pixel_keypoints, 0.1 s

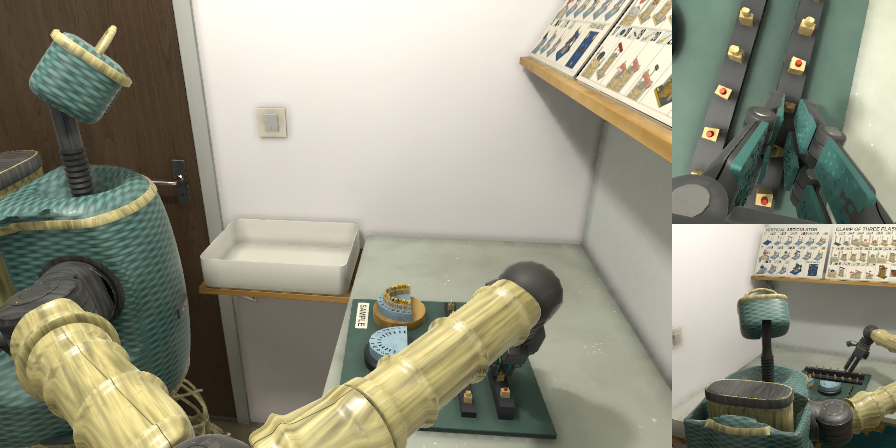R 289 237 858, 9 62 78, 99 2 -13, 11. Base. Camera 646, -4 -91 -40

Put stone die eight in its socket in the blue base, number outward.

R676650498657696497669697499 B500500500
